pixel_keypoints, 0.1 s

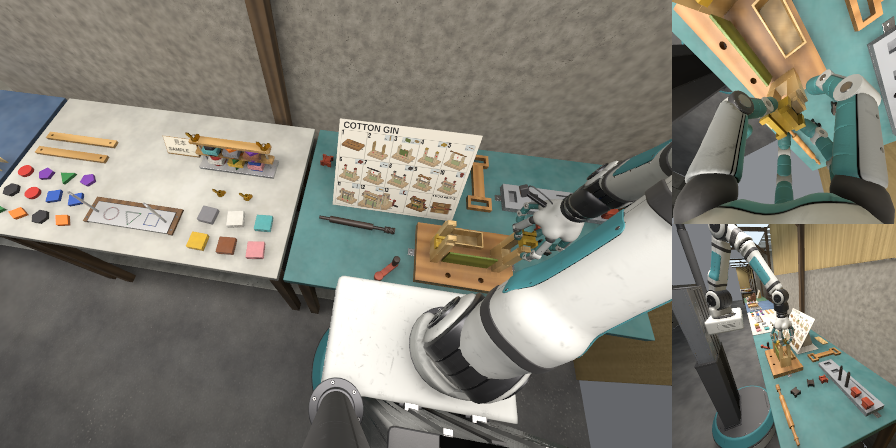R 504 36 765, -3 43 90, 99 16 -4, 39, tips 0 -25 147, 51 -17 146, 16 23 147, -16 23 147, -50 -16 147. Base. Camera 1723, 0 -43 -90

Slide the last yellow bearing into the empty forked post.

R719493523679521520695525521t500508497i500500500m496493497r503493497l500500500 B500500500
